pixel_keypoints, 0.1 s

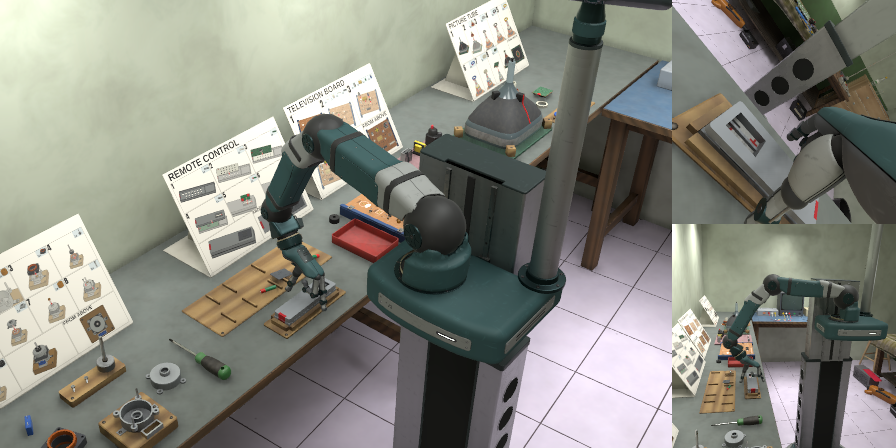R -74 184 2077, -13 89 44, 78 37 -51, 72, tips 15 -12 123, 15 105 124, 6 44 74. Base. Camera 1369, 1 -82 -57

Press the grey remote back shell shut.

R474537496458591494481610498t500512501i500488501m500500500 B500500500
